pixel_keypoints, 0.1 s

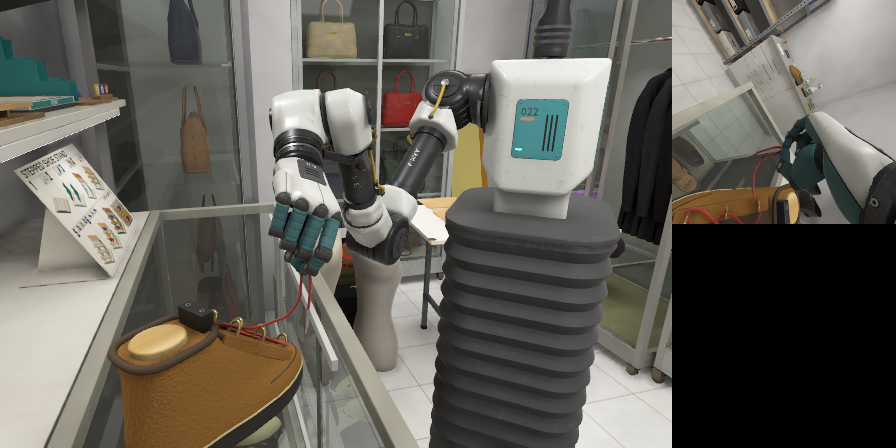R -46 60 526, -28 96 -3, 45 11 -89, 0, tips 18 46 106, 19 58 108, 7 45 63, -10 43 57, -22 41 51. Base. Camera 446, 0 -95 -31

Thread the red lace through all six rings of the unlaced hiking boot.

R501468510475609532480616532t505522481i505478484m500500500r500500499l500501500 B500500500
